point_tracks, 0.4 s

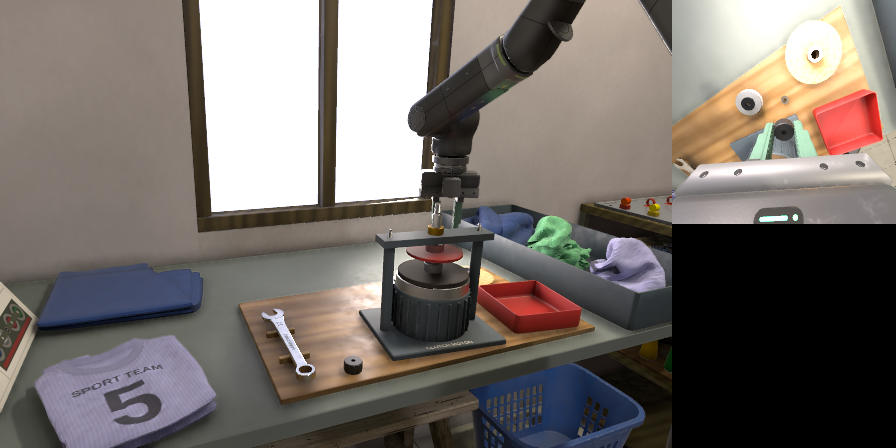R 223 12 940, -1 96 26, 100 4 -8, 28. Base. Camera 423, 2 -96 -28
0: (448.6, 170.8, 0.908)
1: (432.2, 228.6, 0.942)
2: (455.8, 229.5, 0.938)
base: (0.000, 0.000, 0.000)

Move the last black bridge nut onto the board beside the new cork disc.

0: (433.3, 203.7, 0.984)
1: (424.5, 255.6, 1.022)
2: (434.0, 257.1, 1.013)
